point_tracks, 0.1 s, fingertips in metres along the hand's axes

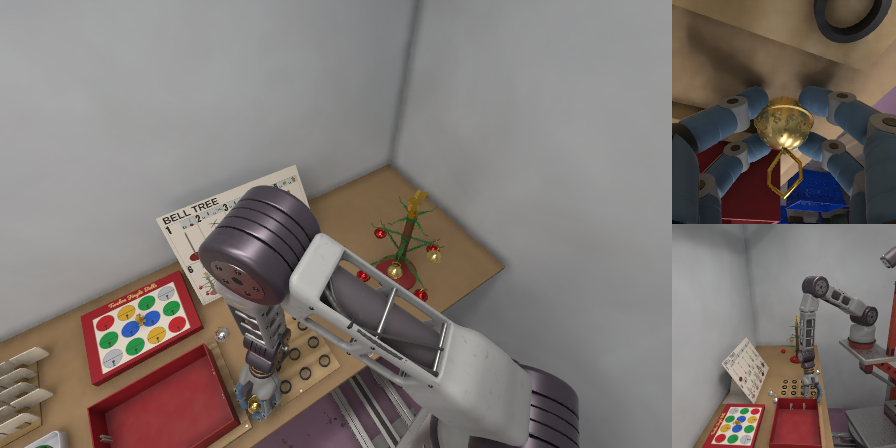R -199 447 813, -22 83 51, 82 44 -36, 20, tips 19 -18 145, 18 18 145, -18 17 145, -18 -17 146. Base. Camera 939, 0 -63 -78
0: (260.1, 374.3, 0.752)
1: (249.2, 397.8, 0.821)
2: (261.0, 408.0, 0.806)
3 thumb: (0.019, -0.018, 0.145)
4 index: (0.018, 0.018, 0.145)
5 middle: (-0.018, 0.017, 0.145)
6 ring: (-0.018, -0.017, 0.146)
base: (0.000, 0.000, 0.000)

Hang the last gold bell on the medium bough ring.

0: (260.2, 374.2, 0.752)
1: (251.4, 399.6, 0.818)
2: (258.8, 406.0, 0.809)
3 thumb: (0.019, -0.015, 0.144)
4 index: (0.018, 0.012, 0.144)
5 middle: (-0.018, 0.012, 0.143)
6 ring: (-0.018, -0.010, 0.143)
